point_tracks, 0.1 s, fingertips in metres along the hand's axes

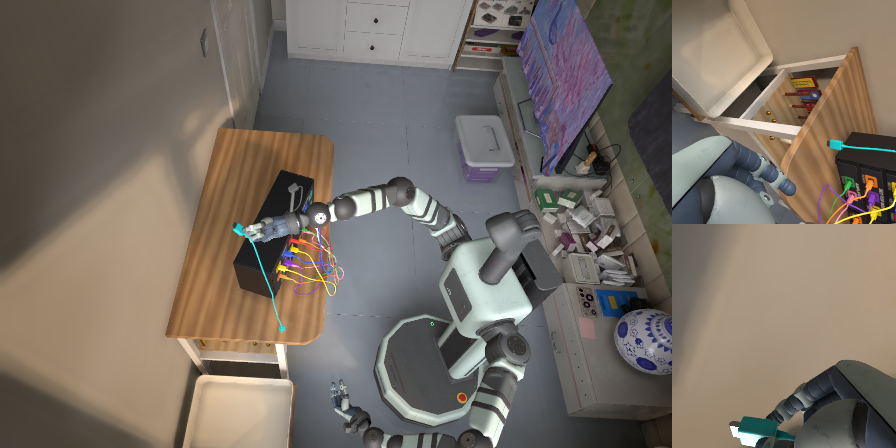R -234 16 1137, -65 13 -75, -69 30 66, 2, tips 11 29 104, 15 48 106, 5 37 53, -9 36 47. L 5 511 1429, -24 -90 36, 57 -43 -70, 15, tips 12 -20 105, 13 -59 106, 6 -37 62, -8 -34 55. Base. Camera 1658, 5 -55 -83
0: (277.8, 223.2, 1.227)
1: (244.8, 228.2, 1.130)
2: (240.0, 230.7, 1.144)
3 thumb: (0.011, 0.029, 0.104)
4 index: (0.015, 0.048, 0.106)
5 middle: (0.005, 0.037, 0.053)
6 ring: (-0.009, 0.036, 0.047)
10: (345.9, 424.0, 1.385)
11: (339.6, 382.8, 1.416)
12: (333.3, 384.9, 1.441)
13 thumb: (0.012, -0.020, 0.105)
14 index: (0.013, -0.059, 0.106)
15 middle: (0.006, -0.037, 0.062)
16 ring: (-0.008, -0.034, 0.055)
base: (0.000, 0.000, 0.000)

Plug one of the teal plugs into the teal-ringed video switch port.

0: (278.2, 223.4, 1.228)
1: (245.1, 228.4, 1.132)
2: (240.5, 230.8, 1.145)
3 thumb: (0.014, 0.042, 0.099)
4 index: (0.015, 0.034, 0.100)
10: (345.8, 424.0, 1.385)
11: (339.6, 382.8, 1.416)
12: (333.2, 384.8, 1.441)
15 middle: (0.006, -0.037, 0.063)
16 ring: (-0.008, -0.034, 0.056)
